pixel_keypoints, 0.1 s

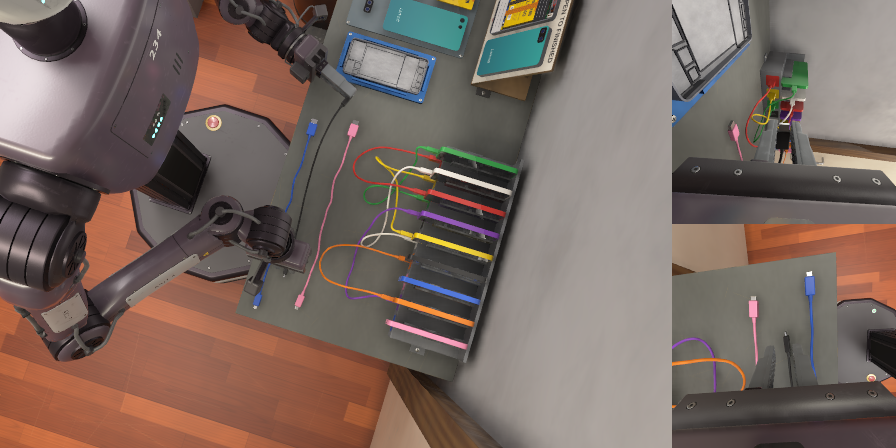R -99 80 1286, 6 33 94, -95 -28 16, 21. L 24 -258 1282, 76 65 1, 6 -5 -100, 16. Base. Camera 1334, 0 -10 -99

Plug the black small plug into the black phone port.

R447536514459564516440556512 L465242500512299506510303494 B500500500
